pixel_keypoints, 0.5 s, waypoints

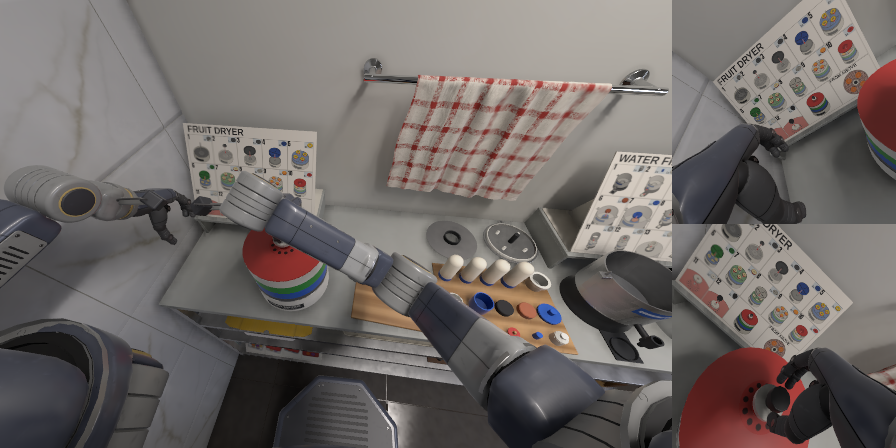R -133 14 561, 0 64 77, 1 -77 64, 39, tips 15 20 125, 24 73 125, 6 74 125, -10 40 64, -21 39 57. L -375 3 555, 0 64 77, -2 77 -64, 69, tips 15 -5 124, 24 -88 125, 6 -89 125, -10 -40 66, -21 -39 59. Base. Head 5 50. Camera 1502, 0 -64 -77

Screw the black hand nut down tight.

R435452499454514515437499484t500500500i500500500m500500500r500500502l500500503 L314444500336525495354479504t500500500i500500500m500500500r500500499l500500500 B500500500 E501499
